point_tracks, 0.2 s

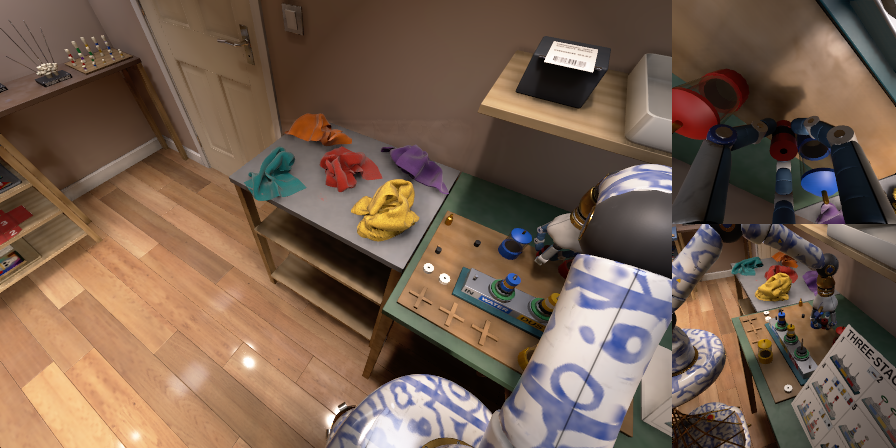R 532 78 731, 4 55 83, -93 -27 23, 21, tips 0 -18 145, 15 9 146, -17 10 146. Base. Camera 682, 0 -63 -78
0: (574.6, 228.1, 0.632)
1: (552.9, 255.9, 0.727)
2: (535.1, 251.1, 0.736)
3: (0.000, -0.018, 0.145)
4: (0.015, 0.009, 0.146)
5: (-0.017, 0.010, 0.146)
base: (0.000, 0.000, 0.000)

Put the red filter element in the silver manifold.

0: (595.5, 237.6, 0.581)
1: (565.8, 264.3, 0.678)
2: (553.7, 260.7, 0.685)
3: (0.000, -0.013, 0.143)
4: (0.008, 0.005, 0.143)
5: (-0.009, 0.005, 0.142)
